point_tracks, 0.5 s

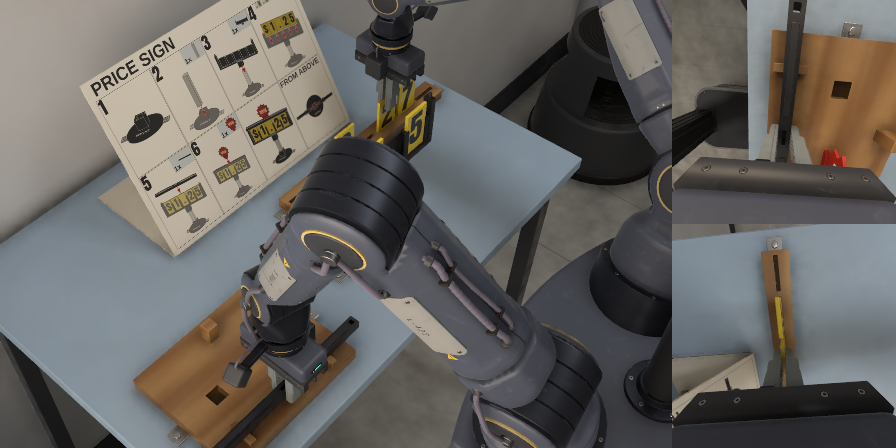R 88 -212 1533, -1 66 75, 75 49 -43, 4. L -67 220 1200, 0 66 75, -76 -49 43, 16. Base. Camera 1086, 0 -66 -75
0: (389.5, 42.8, 1.443)
1: (380.5, 96.5, 1.538)
2: (391.4, 102.6, 1.527)
10: (281.6, 336.0, 1.110)
11: (275.8, 378.7, 1.208)
12: (295.2, 393.7, 1.192)
base: (0.000, 0.000, 0.000)

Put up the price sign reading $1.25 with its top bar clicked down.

0: (390.1, 35.3, 1.431)
1: (381.9, 90.4, 1.525)
2: (391.0, 95.4, 1.517)
10: (281.6, 336.0, 1.110)
11: (279.8, 381.9, 1.204)
12: (291.0, 390.5, 1.196)
